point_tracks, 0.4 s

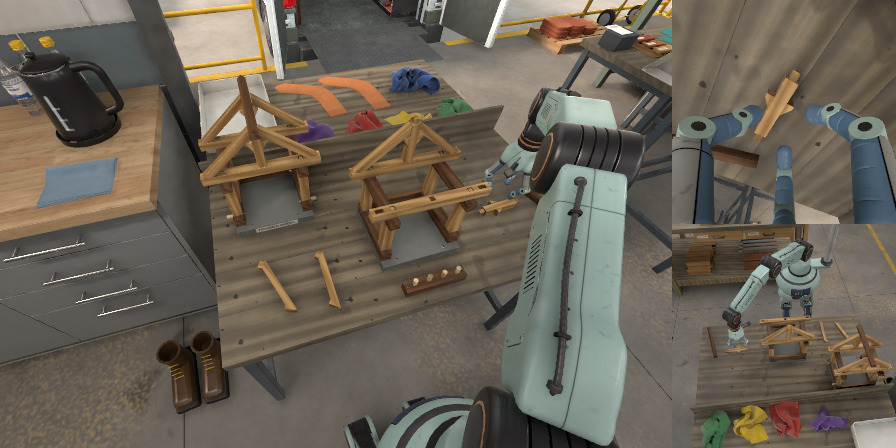R 483 -106 886, 0 61 79, -32 -75 58, 49, tips 0 -33 147, 28 16 147, -28 17 146. Base. Head -17 53. Camera 1526, 0 -61 -80
0: (522.8, 153.0, 0.792)
1: (510.5, 194.3, 0.866)
2: (495.3, 178.1, 0.906)
3: (0.000, -0.033, 0.147)
4: (0.028, 0.016, 0.147)
5: (-0.028, 0.017, 0.146)
base: (0.000, 0.000, 0.000)
head: (-0.300, 0.920)

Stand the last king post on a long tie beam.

0: (518.3, 163.5, 0.821)
1: (506.7, 202.4, 0.897)
2: (492.0, 186.3, 0.936)
3: (0.000, -0.032, 0.147)
